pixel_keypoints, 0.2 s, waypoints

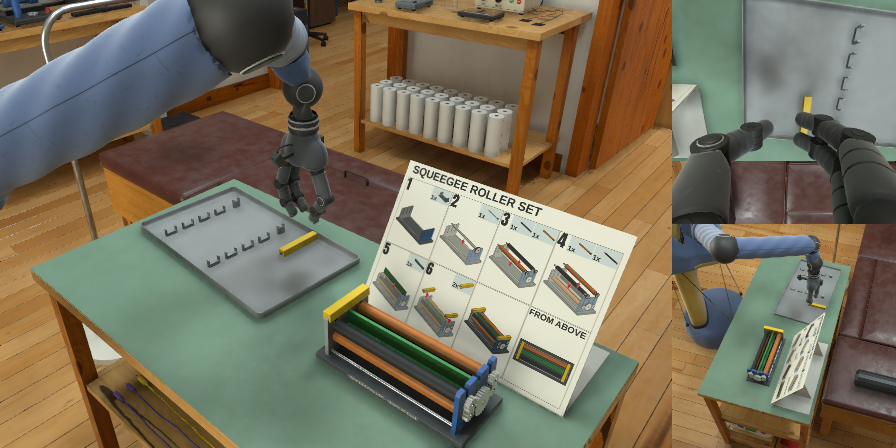R -64 -31 1253, -1 85 53, -71 -37 59, 27, tips 0 -25 177, 15 24 178, -15 24 178. Base. Camera 1548, -1 -86 -51

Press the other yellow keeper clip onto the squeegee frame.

R464396528474478527457464529t500499500i500500500m500500500 B500500500
